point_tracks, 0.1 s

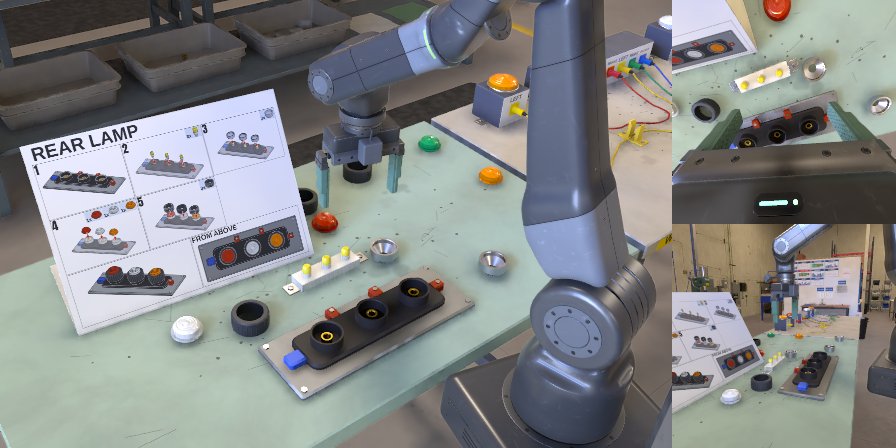R 37 -53 1189, -2 80 60, 92 -21 32, 110. Base. Camera 1700, 2 -80 -60
0: (360.9, 125.0, 1.117)
1: (320.3, 198.3, 1.168)
2: (393.7, 182.6, 1.210)
base: (0.000, 0.000, 0.000)

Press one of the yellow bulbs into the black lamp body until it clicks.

0: (361.0, 125.0, 1.117)
1: (320.3, 198.3, 1.168)
2: (393.7, 182.6, 1.209)
